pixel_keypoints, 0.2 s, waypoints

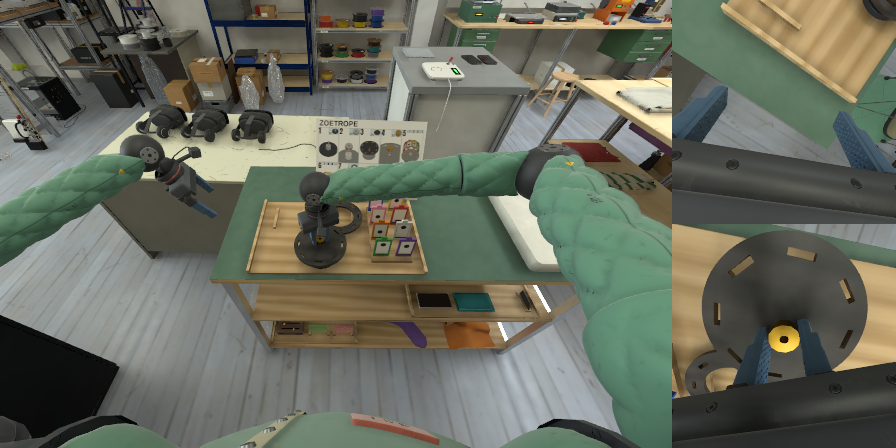R -50 48 826, 0 66 75, -92 29 -25, 29. L -384 -72 796, 40 48 78, 37 70 -62, 110. Base. Head 0 48. Camera 743, 0 -66 -75

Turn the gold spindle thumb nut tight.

R481482500486522492480521509 L340427500 E500500
